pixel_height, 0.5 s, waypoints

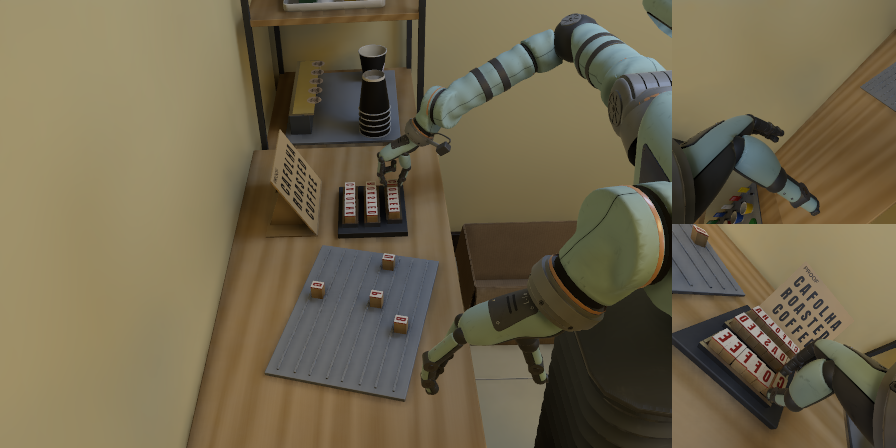R 73 854 1221, -4 100 -1, -100 -4 3, 8, tips 13 25 104, 13 53 105, 5 38 53. L 110 512 411, 0 100 0, 100 0 -3, 81, tips 13 10 103, 18 -89 104, 3 -89 105. Base. Camera 903, -4 62 79, 100 6 0

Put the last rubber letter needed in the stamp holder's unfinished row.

R391187035500500500492t504528488i505472486m500500500 L485375391500500500500 B500500500
